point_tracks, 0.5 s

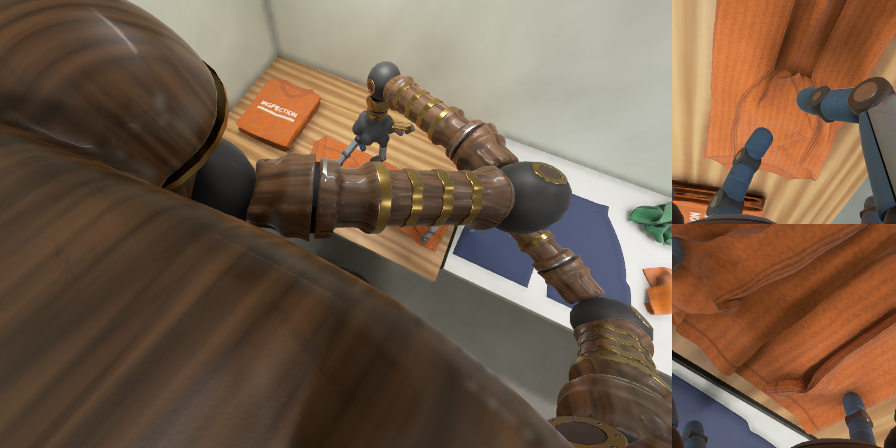R 391 -36 897, 0 33 94, 45 -84 30, 195, tips 0 -112 176, 146 0 157, 0 111 177, -146 0 157. L 119 -260 823, 0 34 94, 54 79 -28, 39, tips 0 30 179, 146 0 158, 0 -29 179, -146 0 158. Base. Head 38 70. Camera 1658, 0 -33 -94
0: (446.7, 201.2, 0.784)
1: (423.6, 237.1, 0.865)
2: (440.9, 192.5, 0.930)
3: (0.000, -0.112, 0.176)
4: (0.146, 0.000, 0.157)
5: (0.000, 0.111, 0.177)
6: (-0.146, 0.000, 0.157)
10: (372.4, 128.2, 0.710)
11: (372.0, 157.9, 0.815)
12: (362.6, 146.6, 0.831)
13: (0.000, 0.030, 0.179)
14: (0.146, 0.000, 0.158)
15: (0.000, -0.029, 0.179)
16: (-0.146, 0.000, 0.158)
base: (0.000, 0.000, 0.000)
head: (0.655, 1.227)

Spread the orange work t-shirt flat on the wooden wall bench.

0: (447.2, 199.4, 0.787)
1: (425.4, 232.0, 0.872)
2: (440.2, 193.9, 0.928)
3: (0.000, -0.092, 0.181)
4: (0.139, 0.000, 0.163)
5: (0.000, 0.088, 0.183)
6: (-0.139, 0.000, 0.163)
10: (372.4, 128.2, 0.710)
11: (372.0, 158.0, 0.815)
12: (362.6, 146.6, 0.831)
13: (0.000, 0.029, 0.179)
15: (0.000, -0.030, 0.179)
16: (-0.145, 0.000, 0.158)
